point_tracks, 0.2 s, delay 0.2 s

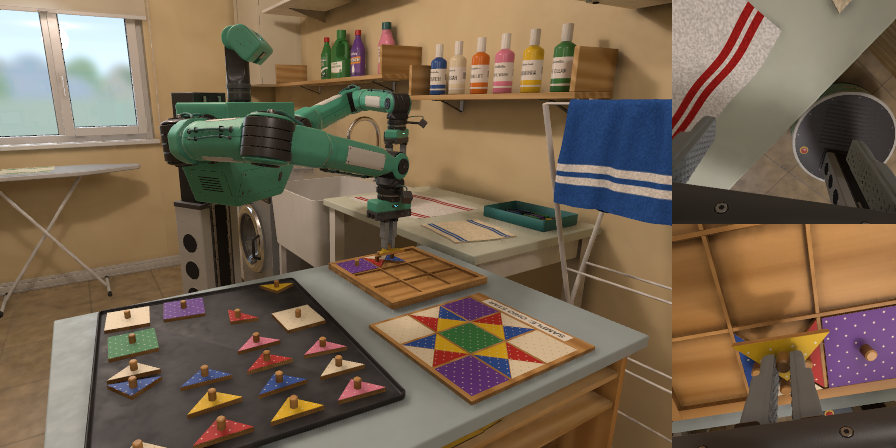R 138 52 1197, -1 97 26, -87 12 -48, 11. L 215 -216 1612, 1 96 26, -50 23 -84, 110. Base. Camera 439, -1 -96 -26
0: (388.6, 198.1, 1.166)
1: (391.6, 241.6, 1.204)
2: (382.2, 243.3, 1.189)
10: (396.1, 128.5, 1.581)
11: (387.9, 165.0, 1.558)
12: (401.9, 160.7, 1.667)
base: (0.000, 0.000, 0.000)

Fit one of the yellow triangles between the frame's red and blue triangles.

0: (390.0, 201.5, 1.172)
1: (391.8, 244.9, 1.208)
2: (385.8, 246.1, 1.198)
10: (396.0, 128.4, 1.580)
11: (387.8, 164.9, 1.557)
12: (401.8, 160.5, 1.666)
base: (0.000, 0.000, 0.001)
